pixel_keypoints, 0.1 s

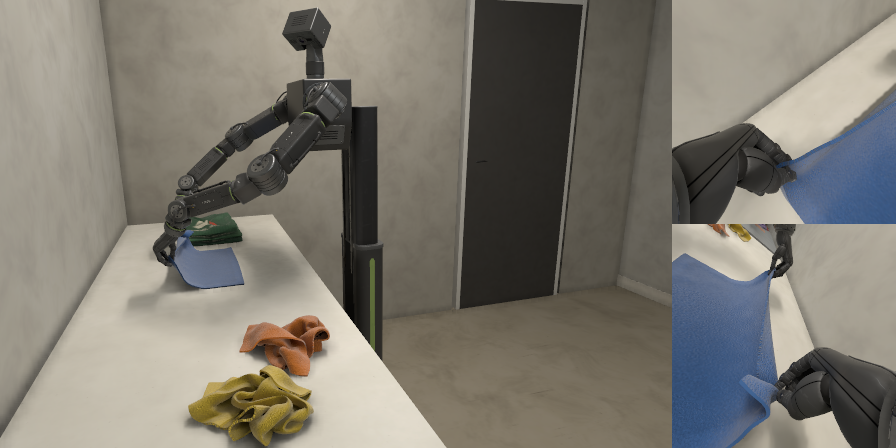R -622 36 1863, 2 97 24, -32 23 -92, 0, tips 12 43 100, 18 54 106, 4 44 103, -11 43 103, -23 44 92. L -534 118 1506, 15 85 50, 97 -21 7, 0, tips 14 -38 104, 19 -46 107, 3 -42 105, -11 -38 102, -24 -40 92. Base. Camera 1372, -2 -97 -24

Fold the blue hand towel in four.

R343467501347510500344512500t506527481i499472487m500494497r500500500l500500500 L324505500339551500333553500t505463474i496527485m501513492r500499500l500500500 B500500500
